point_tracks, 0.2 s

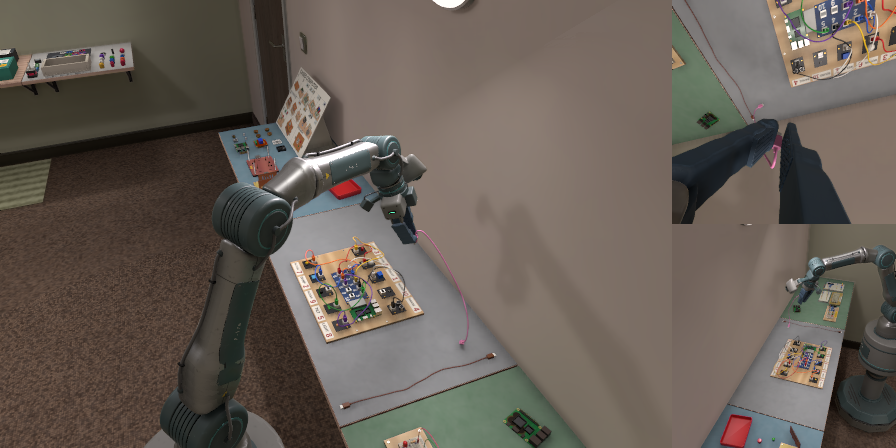R 185 30 1251, 36 76 54, 21 -64 74, 9. Base. Camera 1063, -3 -81 -58
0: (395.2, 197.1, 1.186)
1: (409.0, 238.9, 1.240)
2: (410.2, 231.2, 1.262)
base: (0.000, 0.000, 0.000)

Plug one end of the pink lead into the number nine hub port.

0: (375.6, 202.0, 1.220)
1: (390.6, 240.9, 1.279)
2: (390.8, 233.9, 1.299)
